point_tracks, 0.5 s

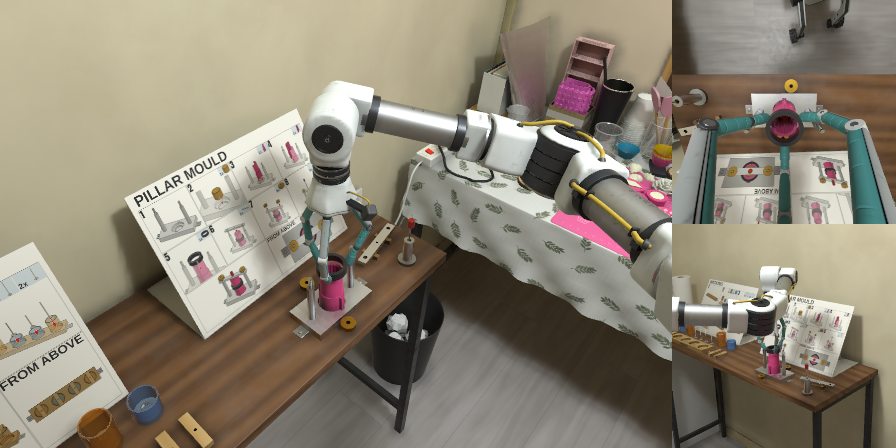R -7 76 949, 0 76 65, -95 19 -22, 52, tips 0 -31 199, 29 16 199, -28 17 199. Base. Camera 798, 0 -76 -65
0: (330.7, 214.0, 0.871)
1: (349.3, 259.6, 0.957)
2: (312.5, 267.7, 0.941)
3: (0.000, -0.031, 0.199)
4: (0.029, 0.016, 0.199)
5: (-0.028, 0.017, 0.199)
base: (0.000, 0.000, 0.000)

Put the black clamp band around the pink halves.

0: (332.1, 217.2, 0.876)
1: (345.9, 263.3, 0.960)
2: (316.7, 269.5, 0.947)
3: (0.000, -0.016, 0.196)
4: (0.006, 0.003, 0.193)
5: (-0.005, 0.006, 0.192)
